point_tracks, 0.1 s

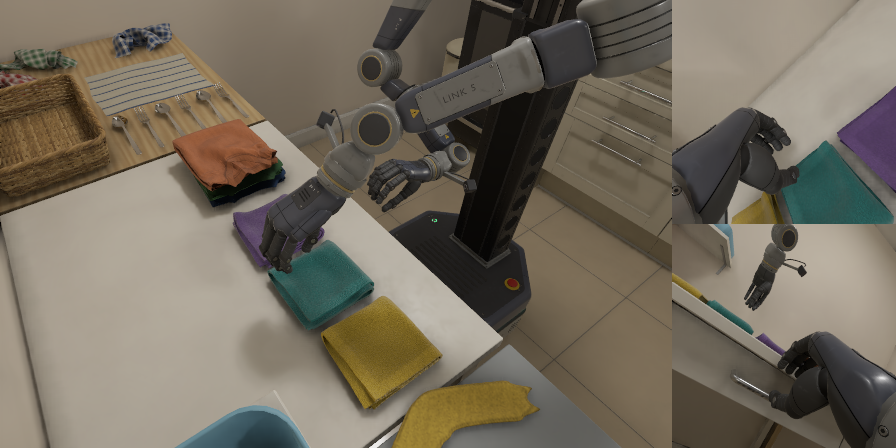R 107 -49 987, -70 72 1, -42 -40 -82, 32, tips 15 23 124, 21 70 125, 4 71 125, -12 71 121, -28 73 109. L -69 41 692, -8 72 69, 89 -25 37, 31, tips 15 -24 124, 21 -70 126, 4 -70 125, -12 -70 122, -28 -72 109. Base. Camera 1415, 0 -70 -71
0: (419.1, 163.4, 0.987)
1: (385.9, 206.2, 1.009)
2: (378.3, 196.2, 0.966)
3: (0.015, 0.023, 0.124)
4: (0.021, 0.070, 0.125)
5: (0.004, 0.071, 0.125)
6: (-0.012, 0.071, 0.121)
7: (-0.028, 0.073, 0.109)
10: (292.9, 190.2, 0.609)
11: (306.4, 244.4, 0.701)
12: (276.6, 253.2, 0.682)
13: (0.015, -0.024, 0.124)
14: (0.021, -0.070, 0.126)
15: (0.004, -0.070, 0.125)
16: (-0.012, -0.070, 0.122)
17: (-0.028, -0.072, 0.109)
base: (0.000, 0.000, 0.000)

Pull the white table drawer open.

0: (420.7, 169.5, 0.994)
1: (386.4, 211.1, 1.014)
2: (379.3, 200.7, 0.971)
3: (0.015, 0.024, 0.124)
5: (0.004, 0.070, 0.125)
10: (293.8, 190.4, 0.610)
11: (306.6, 244.9, 0.702)
12: (276.7, 253.6, 0.682)
16: (-0.013, -0.070, 0.122)
17: (-0.028, -0.071, 0.109)
